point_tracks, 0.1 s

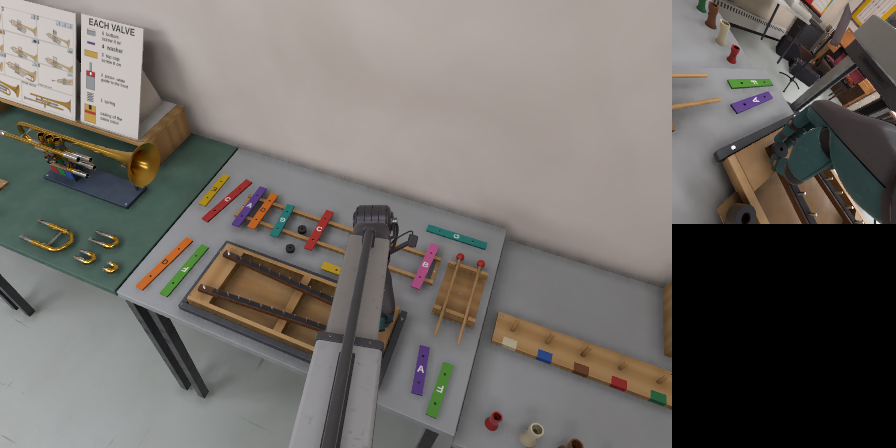R 100 208 1049, 0 65 76, 8 76 -65, 16, tips 16 31 121, 24 62 123, 6 64 123, -8 29 64, -17 31 57. Base. Camera 1000, 1 -65 -76
0: (384.4, 287.1, 0.958)
1: (378.7, 309.3, 1.061)
2: (381.0, 323.9, 1.037)
3: (0.016, 0.031, 0.121)
4: (0.024, 0.062, 0.123)
5: (0.006, 0.064, 0.123)
6: (-0.008, 0.029, 0.064)
7: (-0.017, 0.031, 0.057)
base: (0.000, 0.000, 0.000)

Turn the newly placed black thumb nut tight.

0: (384.1, 286.1, 0.957)
1: (378.9, 311.3, 1.056)
2: (380.5, 320.2, 1.042)
3: (0.017, 0.038, 0.119)
4: (0.023, 0.058, 0.122)
5: (0.006, 0.060, 0.120)
6: (-0.008, 0.029, 0.063)
7: (-0.016, 0.031, 0.058)
